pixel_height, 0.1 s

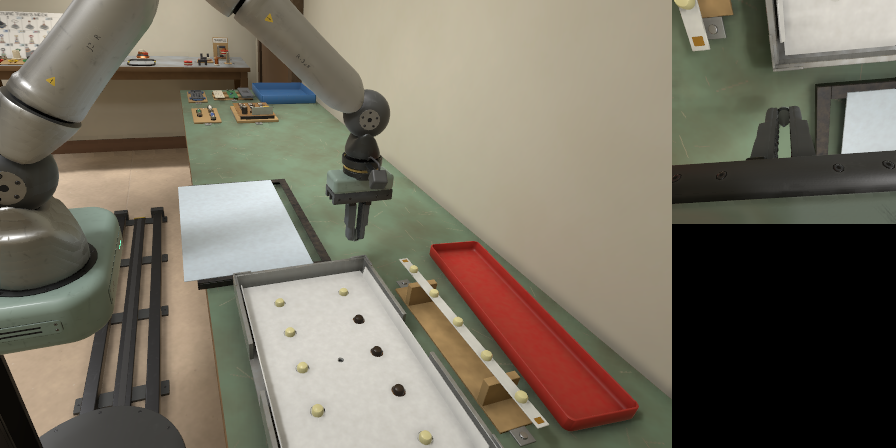R 61 403 703, 0 100 0, -94 0 -33, 10. Base. Camera 461, 3 48 88, 100 -6 0

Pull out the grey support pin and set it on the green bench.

R354236033500500500490
